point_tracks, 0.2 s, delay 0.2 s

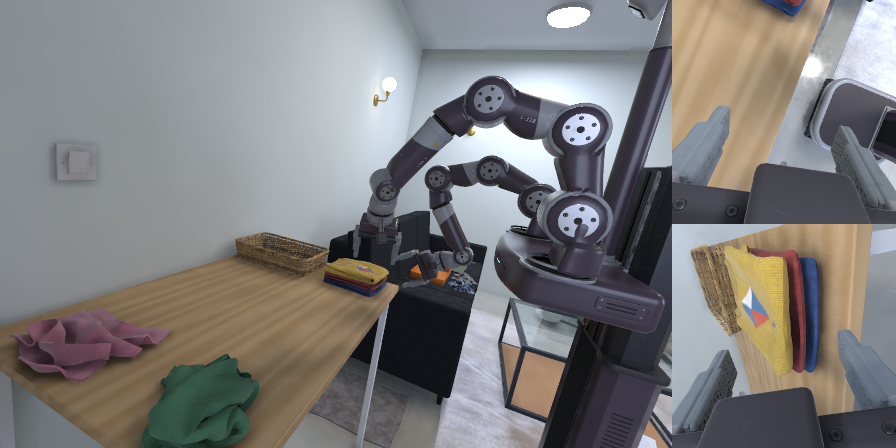R 241 176 1193, -86 31 42, 36 93 5, 94. L 108 87 906, -4 80 59, 97 18 -18, 94. Base. Camera 463, 14 -97 -19
0: (432.1, 262.4, 1.143)
1: (394.8, 256.5, 1.191)
2: (405.6, 285.0, 1.196)
10: (378.6, 219.2, 0.834)
11: (394.0, 258.0, 0.895)
12: (353.8, 250.0, 0.916)
base: (0.000, 0.000, 0.000)

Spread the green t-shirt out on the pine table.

0: (433.3, 254.0, 1.138)
1: (395.3, 253.9, 1.181)
2: (410.5, 279.8, 1.193)
10: (381.8, 220.1, 0.830)
11: (396.1, 258.6, 0.893)
12: (355.3, 251.8, 0.906)
